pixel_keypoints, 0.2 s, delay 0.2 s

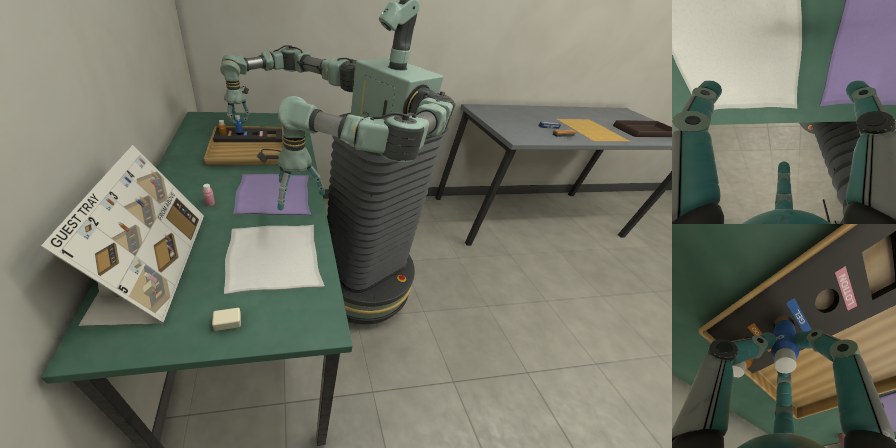R -471 -497 1523, -7 77 64, 60 54 -59, 25, tips 0 -19 146, 18 11 146, -19 11 146. L -124 -98 963, -7 77 64, -59 -54 59, 142, tips 0 82 147, 71 -41 147, -71 -41 147. Base. Camera 715, 7 -77 -64

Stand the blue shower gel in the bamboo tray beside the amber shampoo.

R399310507401347503404350509t500516492i480488489m521487488 L458397500 B500500500
